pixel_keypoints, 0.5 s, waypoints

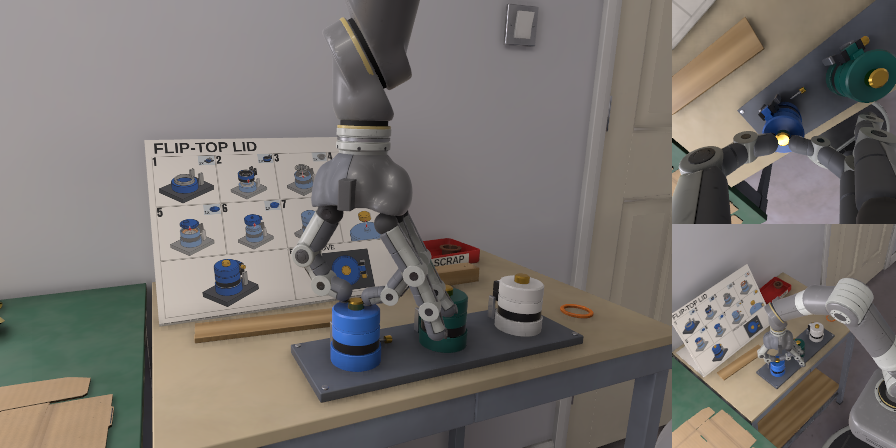R 25 90 558, -3 97 23, 95 10 -31, 12, tips 0 -19 158, 30 103 174, 0 16 160, -30 98 176. Base. Camera 303, 0 -97 -22

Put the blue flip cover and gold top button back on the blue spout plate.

R524464500506608501535615498t500497500i500501500m500503500r500500500 B500500500
